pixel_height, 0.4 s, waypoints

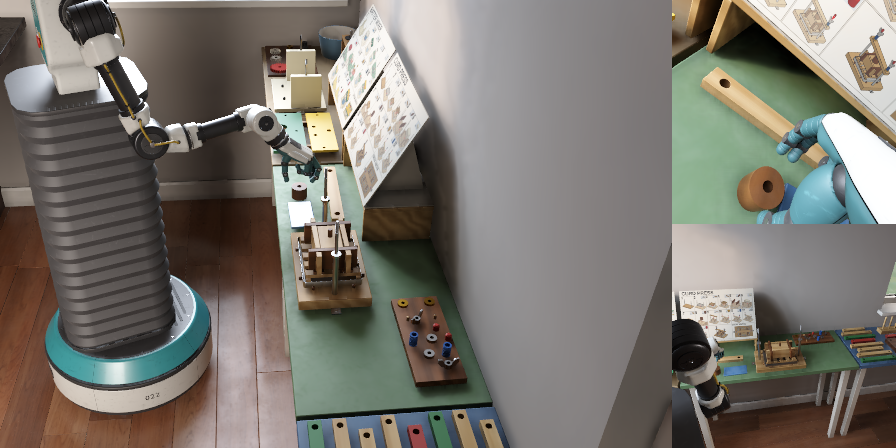R -73 1129 1863, 0 100 0, 99 0 11, 59, tips 15 10 125, 24 83 125, 6 84 125, -10 40 66, -22 39 59. Base. Camera 1195, 2 57 82, 100 -3 0

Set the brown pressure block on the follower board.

R298185038500500500499t500500500i500500500m500500500r500500500l500500500 B500500500
